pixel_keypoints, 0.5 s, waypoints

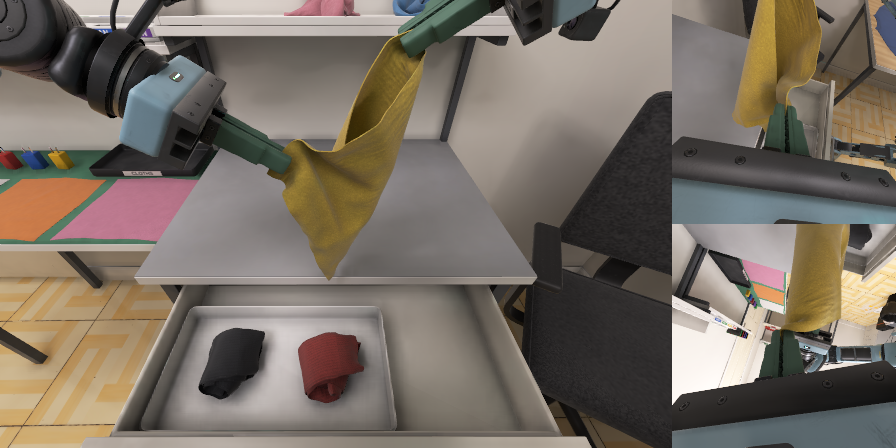R 76 -181 267, -81 31 51, 14 93 -34, 2. L -62 -70 295, 81 36 45, 11 67 -73, 2. Base. Head 0 42. Camera 522, 0 -74 -67

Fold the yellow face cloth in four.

R742123520588246514591258504 L316267453435402495436390484
